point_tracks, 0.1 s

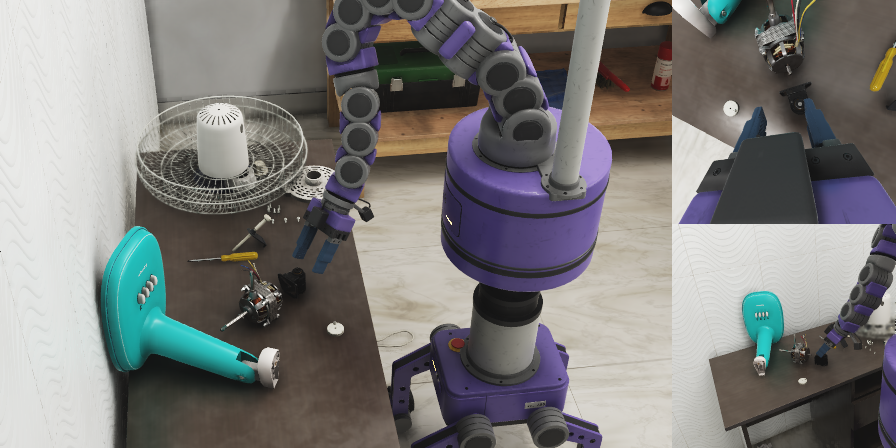R -56 76 2150, -42 88 20, -64 -45 62, 56. Base. Camera 1500, 0 -78 -63
0: (332.7, 208.6, 2.126)
1: (320.0, 267.8, 2.127)
2: (297.4, 250.9, 2.174)
base: (0.000, 0.000, 0.000)

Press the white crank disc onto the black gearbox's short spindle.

0: (336.0, 211.8, 2.086)
1: (325.1, 271.9, 2.097)
2: (305.2, 253.8, 2.149)
